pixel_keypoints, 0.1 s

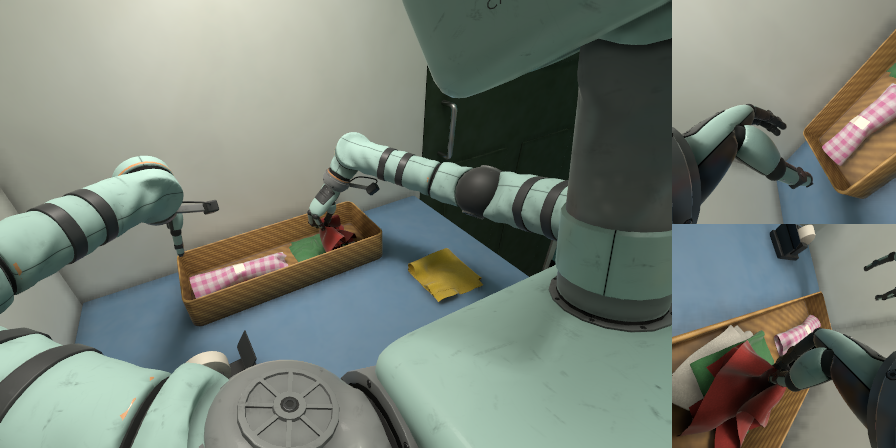R -33 4 877, -1 60 80, -78 50 -37, 0, tips 13 30 105, 18 41 105, 5 40 105. L -302 23 671, -7 76 65, 43 61 -66, 68, tips 13 1 105, 18 -80 105, 3 -80 105. Base. Camera 1370, -8 -83 -56

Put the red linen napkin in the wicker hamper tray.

R481458501487502502479508502t503529486i498484491m500490495 L326439500345542497339495503t500500500i500500500m500500501 B500500500
